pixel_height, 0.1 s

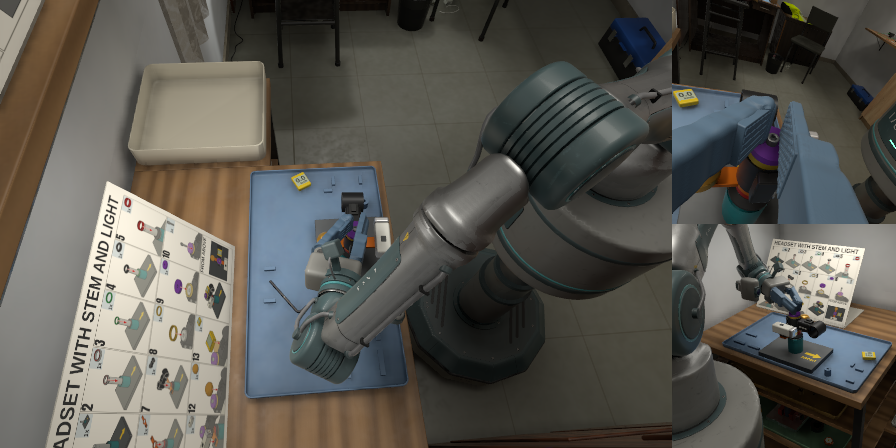R 61 630 348, 23 26 94, 97 -5 -23, 9. Camera 801, 3 88 48, 100 -3 0

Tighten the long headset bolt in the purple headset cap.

R359222171500500500521
